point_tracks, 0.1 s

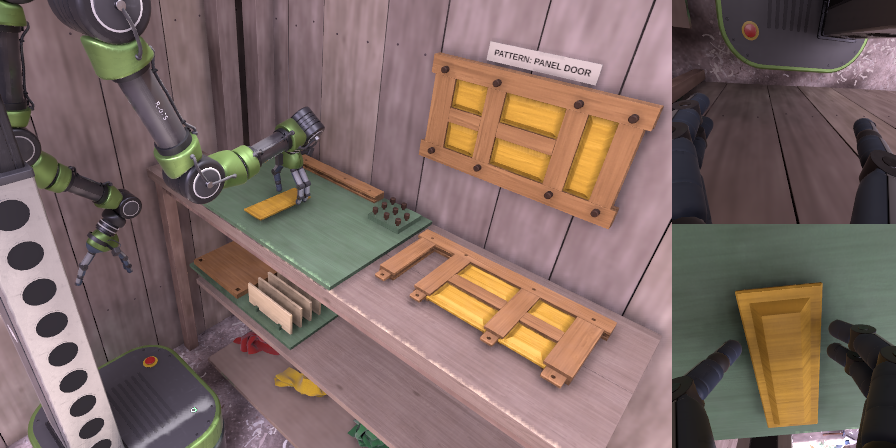R -135 -92 1385, -3 85 53, 72 38 -57, 79, tips 0 -49 145, 12 48 146, -12 48 146. L -715 153 1458, -17 89 43, -67 22 -71, 126, tips 0 75 145, 12 -74 147, -12 -74 147. Base. Camera 1574, 5 -84 -54
0: (288.1, 153.6, 1.322)
1: (277.9, 185.9, 1.414)
2: (300.6, 197.5, 1.357)
3: (0.000, -0.049, 0.145)
4: (0.012, 0.048, 0.146)
5: (-0.012, 0.048, 0.146)
10: (101.6, 238.7, 1.407)
11: (78.2, 279.9, 1.406)
12: (126.5, 266.1, 1.510)
13: (0.000, 0.075, 0.145)
14: (0.012, -0.074, 0.147)
15: (-0.012, -0.074, 0.147)
base: (0.000, 0.000, 0.000)

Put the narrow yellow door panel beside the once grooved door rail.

0: (288.0, 157.2, 1.327)
1: (277.9, 189.1, 1.419)
2: (300.6, 200.8, 1.362)
4: (0.012, 0.048, 0.147)
5: (-0.012, 0.048, 0.147)
10: (101.6, 238.7, 1.407)
11: (78.3, 279.9, 1.406)
12: (126.5, 266.1, 1.510)
